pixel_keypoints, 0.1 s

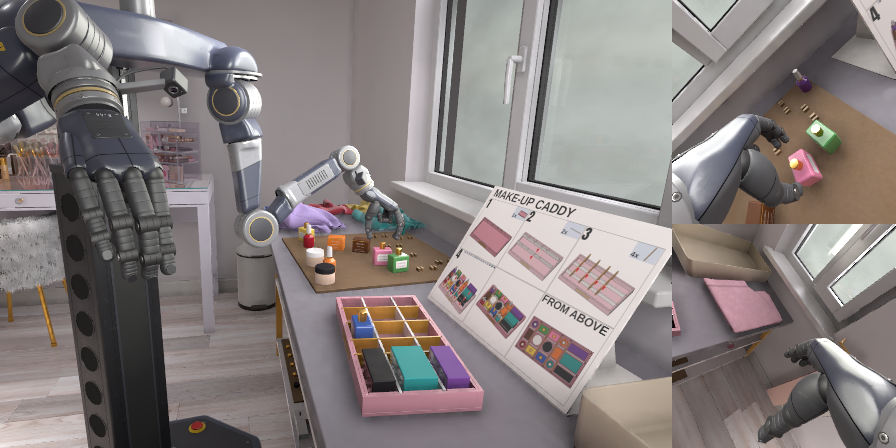R -199 25 430, -2 97 24, 68 19 -70, 96, tips 15 -12 123, 21 106 124, 4 106 125, -13 107 122, -28 104 102. L 131 30 1196, -2 97 24, -99 1 -14, 59, tips 15 -10 124, 24 -84 126, 6 -84 126, -10 -40 66, -21 -39 60. Base. Camera 1143, 2 -97 -24

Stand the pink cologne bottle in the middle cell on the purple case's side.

R291353500 L548455501531519500561518501t500500500i500500500m500500500r500500500l500500500 B500500500
